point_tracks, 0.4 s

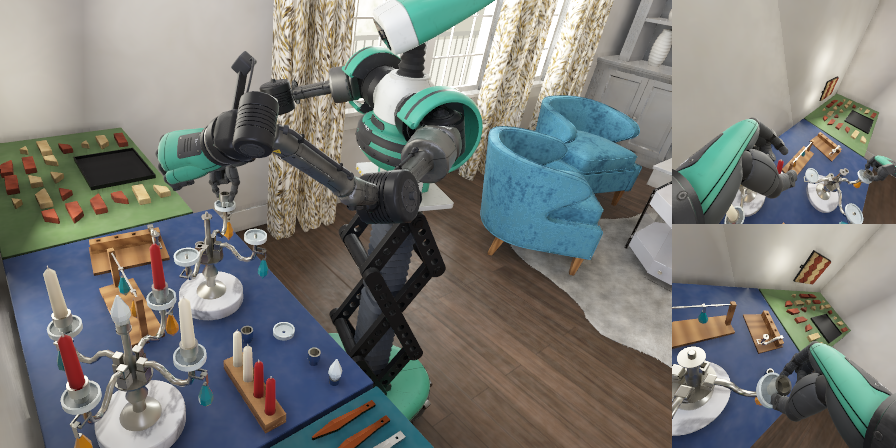R -301 -79 1268, -9 87 49, -92 -26 29, 14, tips 15 27 124, 16 66 125, 6 45 62, -10 43 56, -22 42 51. L -230 -92 755, -14 24 96, 99 2 14, 14, tips 15 -26 124, 16 -68 126, 6 -43 74, -10 -40 66, -21 -39 59. Base. Camera 891, 9 -85 -52
0: (222.7, 152.1, 1.210)
1: (229.0, 195.3, 1.263)
2: (218.5, 192.3, 1.273)
3: (0.015, 0.027, 0.124)
4: (0.016, 0.066, 0.125)
5: (0.006, 0.045, 0.062)
6: (-0.010, 0.043, 0.056)
7: (-0.022, 0.042, 0.051)
10: (179.0, 134.4, 0.639)
11: (203.1, 166.1, 0.757)
12: (181.1, 165.3, 0.752)
13: (0.015, -0.026, 0.124)
14: (0.016, -0.068, 0.126)
15: (0.006, -0.043, 0.074)
16: (-0.010, -0.040, 0.066)
17: (-0.021, -0.039, 0.059)
base: (0.000, 0.000, 0.000)

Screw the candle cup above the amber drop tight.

0: (222.5, 152.3, 1.209)
1: (230.7, 194.0, 1.272)
2: (216.4, 194.1, 1.264)
3: (0.015, 0.025, 0.124)
4: (0.016, 0.069, 0.125)
6: (-0.011, 0.044, 0.055)
7: (-0.021, 0.041, 0.051)
10: (179.0, 134.5, 0.639)
11: (203.3, 166.1, 0.757)
12: (180.9, 165.3, 0.752)
14: (0.015, -0.068, 0.126)
15: (0.006, -0.044, 0.074)
